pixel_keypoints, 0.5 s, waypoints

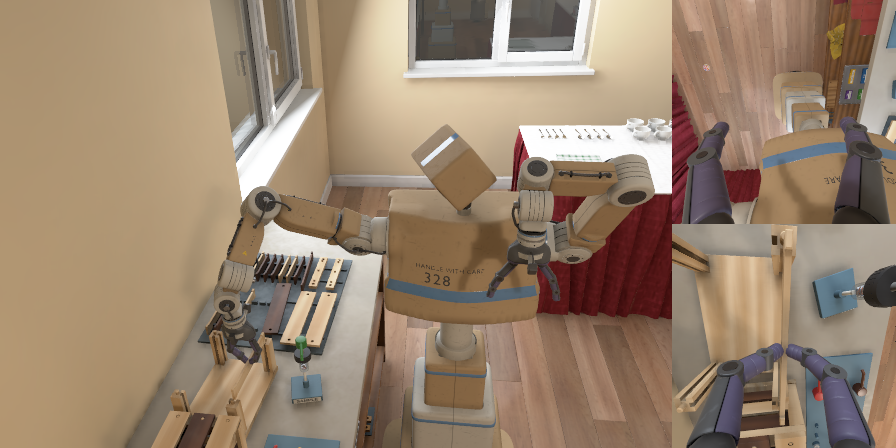R -244 376 1561, 14 81 57, 96 3 -28, 0, tips 0 -8 145, 0 9 145. L 439 164 1319, 6 86 51, -98 -3 17, 126, tips 0 75 146, 0 -74 147. Base. Camera 1271, -6 -86 -50

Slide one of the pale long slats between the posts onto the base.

R403658504410703503416704503t500525484i500462474 L691539500653600500717605500 B500500500
